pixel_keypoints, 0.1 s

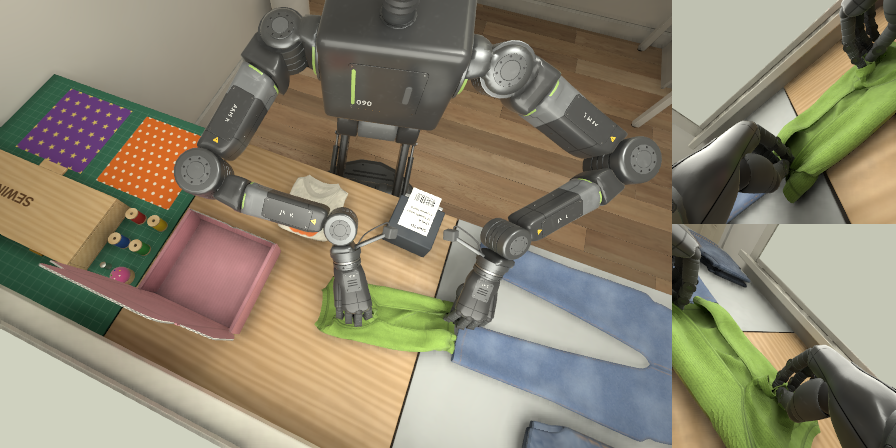R 56 204 712, 6 64 77, 17 75 -64, 0, tips 16 49 120, 25 57 125, 3 55 124, -13 52 122, -28 53 109. L 277 215 722, -9 59 80, 37 -72 58, 0, tips 16 -55 119, 25 -58 127, 4 -47 122, -13 -49 122, -27 -50 110. Base. Camera 779, -1 -37 -93

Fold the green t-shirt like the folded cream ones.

R523593497t500488504i497501500m501503501r500508500l500507500 L637604499615630499614641499t499519506i497500499m500490503r500492500l499492500 B500500500
